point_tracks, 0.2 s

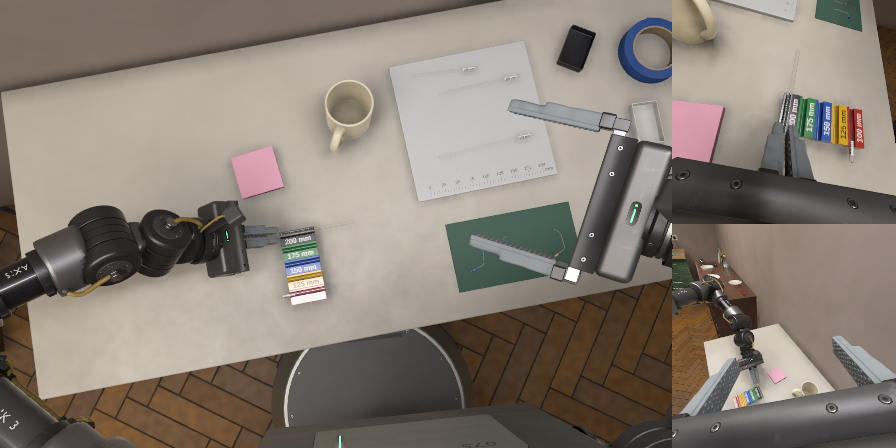R 148 -41 531, -88 -29 38, 23 -95 -19, 110. L -108 20 1000, 68 -4 73, 19 97 -13, 5. Camera 1886, -1 -12 -99
0: (650.2, 215.5, 0.485)
1: (482.5, 246.1, 0.544)
2: (525.0, 102.8, 0.518)
10: (209.3, 239.0, 0.912)
11: (270.8, 242.3, 0.998)
12: (268.2, 227.7, 1.001)

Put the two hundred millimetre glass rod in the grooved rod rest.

0: (650.8, 215.3, 0.485)
1: (483.1, 246.0, 0.544)
2: (525.6, 102.7, 0.518)
10: (209.1, 239.5, 0.915)
11: (270.1, 241.3, 1.002)
12: (268.0, 229.6, 1.004)
